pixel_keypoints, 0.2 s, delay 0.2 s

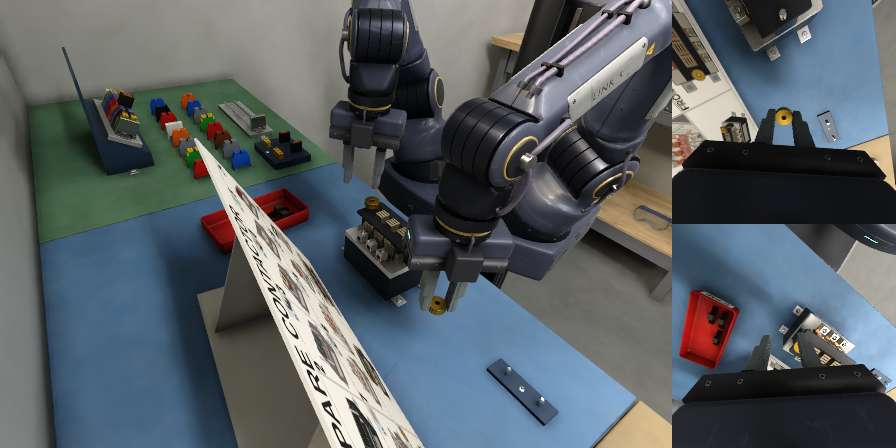R 44 -79 664, -5 79 61, 95 22 -20, 38. L 134 99 506, -5 79 61, 100 4 4, 23. Camera 479, 5 -79 -61

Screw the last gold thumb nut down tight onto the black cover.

R499320612483416576510409622 L609403564598510575583527536
